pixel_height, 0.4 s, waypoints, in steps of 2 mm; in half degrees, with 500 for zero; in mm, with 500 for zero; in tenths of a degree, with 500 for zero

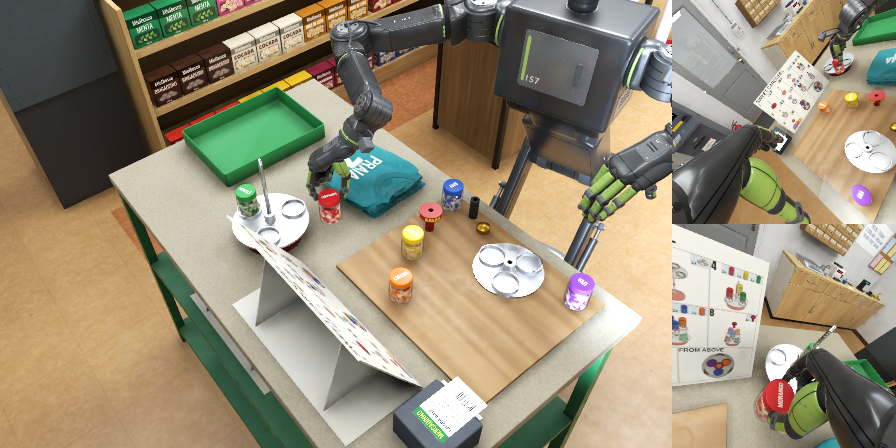R -71 969 1008, 0 98 -18, -100 0 -1, 27, tips 15 17 124, 14 74 126, 6 44 63, -10 41 57, -22 41 51. L 429 753 743, 0 100 0, 98 0 21, 96, tips 15 12 123, 21 -106 124, 4 -106 125, -13 -107 122, -28 -104 102. Base. Camera 1955, -4 73 69, 100 6 0

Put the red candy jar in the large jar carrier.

R298184484500506501485t501515498i502485497m500501499r500502499l500500500 L617199601 B500500500
